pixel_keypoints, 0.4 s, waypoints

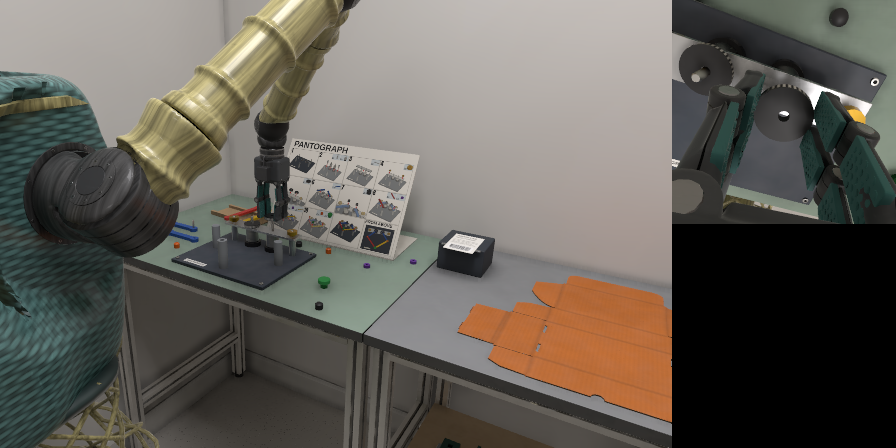R -171 -35 1371, -3 94 33, 89 18 -42, 40. Base. Camera 563, 3 -94 -34

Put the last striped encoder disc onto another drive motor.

R436418502429481500444485503 B500500500
